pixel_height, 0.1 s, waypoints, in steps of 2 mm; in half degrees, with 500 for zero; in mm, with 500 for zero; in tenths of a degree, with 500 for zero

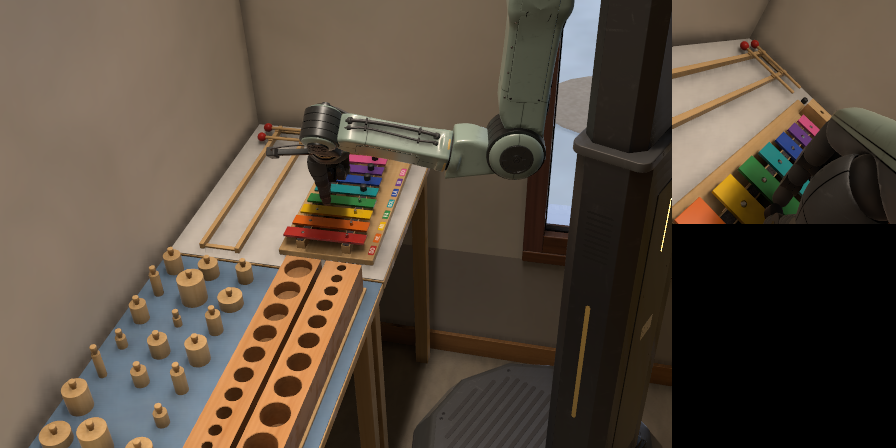R -98 983 1427, -1 100 1, 8 -1 100, 1, tips 19 41 149, 21 71 150, 8 53 86, -13 48 77. Base. Camera 1814, -5 60 80, 100 8 0

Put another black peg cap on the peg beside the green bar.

R354185413501500499499t500503499i500497499m500500500r500500500 B501500500
